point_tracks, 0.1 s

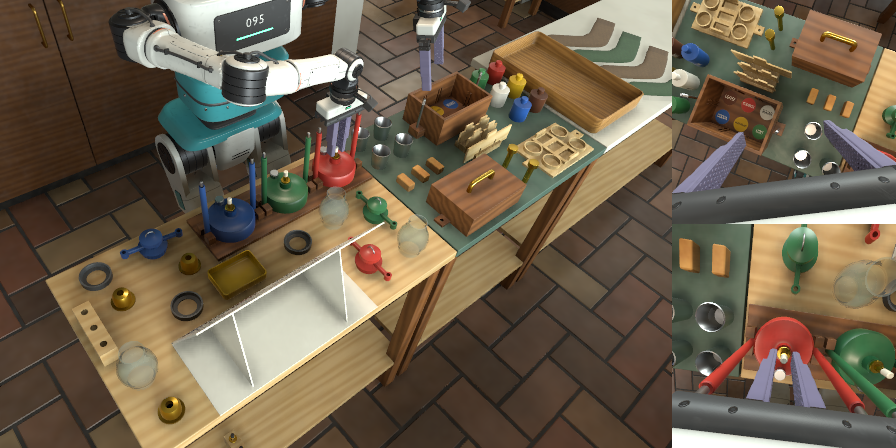R 0 -202 1450, -10 64 76, -77 44 -47, 24. L 264 -413 1479, 15 71 69, -35 69 -63, 128. Base. Camera 1059, 10 -64 -76
0: (339.6, 111.5, 1.359)
1: (341.1, 144.4, 1.460)
2: (328.5, 150.5, 1.440)
10: (430.8, 29.4, 1.395)
11: (425.1, 85.8, 1.432)
12: (438.2, 57.8, 1.525)
base: (0.000, 0.000, 0.000)

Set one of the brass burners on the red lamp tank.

0: (339.7, 110.4, 1.356)
1: (341.2, 143.4, 1.458)
2: (328.7, 149.5, 1.437)
